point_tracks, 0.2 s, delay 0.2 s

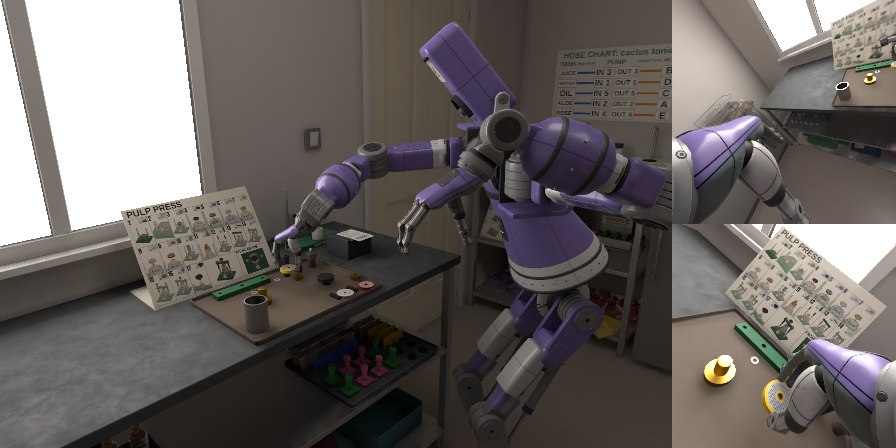R -141 122 1422, 1 95 30, -84 -15 52, 42, tips 15 15 124, 24 72 125, 6 72 125, -10 41 59. L 179 34 863, 3 96 29, 99 -6 10, 96, tips 15 12 123, 21 -106 124, 4 -106 125, -13 -107 122. Base. Camera 611, -3 -96 -29
0: (285.2, 225.7, 1.386)
1: (295.5, 266.6, 1.406)
2: (278.7, 262.4, 1.438)
3: (0.015, 0.015, 0.124)
4: (0.024, 0.072, 0.125)
5: (0.006, 0.072, 0.125)
6: (-0.010, 0.041, 0.059)
10: (437.0, 176.0, 0.828)
11: (466.5, 239.9, 0.868)
12: (403.4, 244.3, 0.857)
13: (0.015, 0.012, 0.123)
14: (0.021, -0.106, 0.124)
15: (0.004, -0.106, 0.125)
16: (-0.013, -0.107, 0.122)
base: (0.000, 0.000, 0.000)

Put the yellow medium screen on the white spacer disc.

0: (285.0, 225.2, 1.385)
1: (293.3, 265.6, 1.408)
2: (280.5, 262.5, 1.433)
3: (0.016, 0.022, 0.123)
4: (0.024, 0.069, 0.125)
5: (0.006, 0.069, 0.124)
10: (437.0, 176.0, 0.828)
11: (466.5, 239.9, 0.868)
12: (403.3, 244.3, 0.857)
